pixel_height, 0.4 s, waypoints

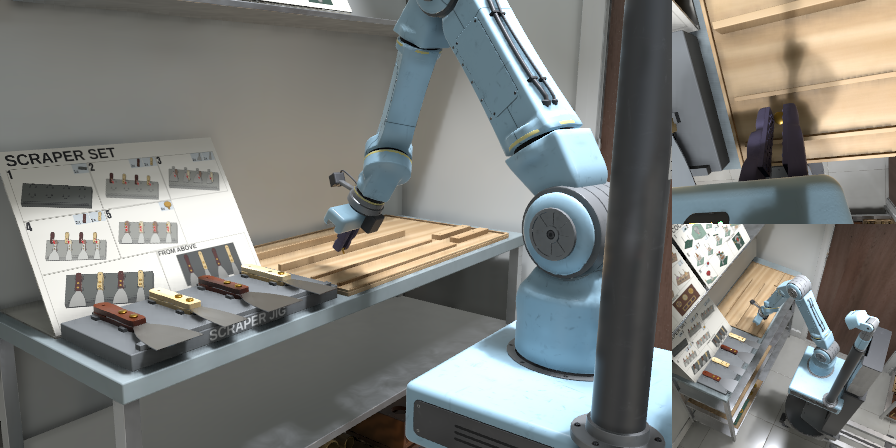R 15 292 1243, -40 86 33, 63 0 78, 10. Base. Camera 363, 0 20 98, 100 0 0

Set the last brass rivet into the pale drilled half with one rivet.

R302250075522501527490 B500500500
